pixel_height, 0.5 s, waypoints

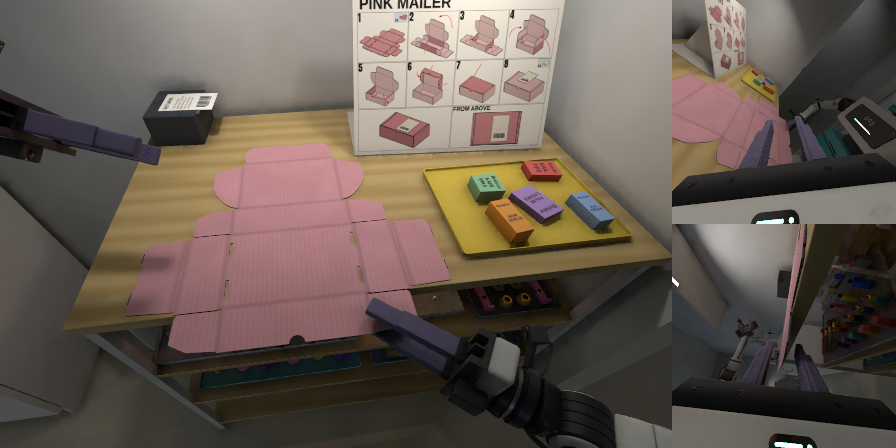R 55 420 200, -86 -1 51, -1 100 0, 40. L -251 239 341, 97 21 -11, 9 -74 -66, 40. Head -8 48. Camera 422, 0 74 67, 100 0 0

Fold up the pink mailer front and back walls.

R333319003500491499500 L138149183 E500500
